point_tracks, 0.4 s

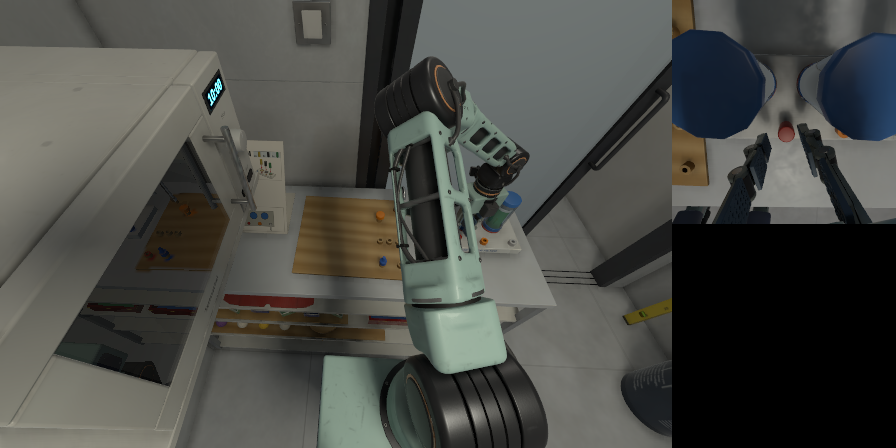R 375 22 831, 0 61 79, 97 -18 14, 40. Base. Camera 761, 0 -61 -79
0: (475.3, 203.8, 0.735)
1: (450.3, 232.0, 0.826)
2: (468.4, 228.3, 0.835)
base: (0.000, 0.000, 0.000)

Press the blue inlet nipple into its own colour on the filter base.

0: (454.5, 200.0, 0.691)
1: (431.9, 232.2, 0.778)
2: (448.6, 224.6, 0.794)
